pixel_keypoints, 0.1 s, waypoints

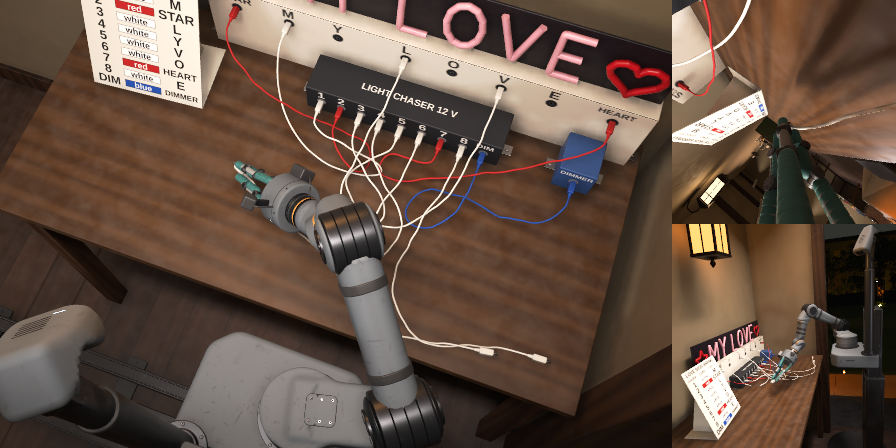R -186 -106 1570, -60 -40 70, 36 65 67, 16. Base. Camera 1522, -1 -36 -93

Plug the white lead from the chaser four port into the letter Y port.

R445424495420375500425391497 B500500500
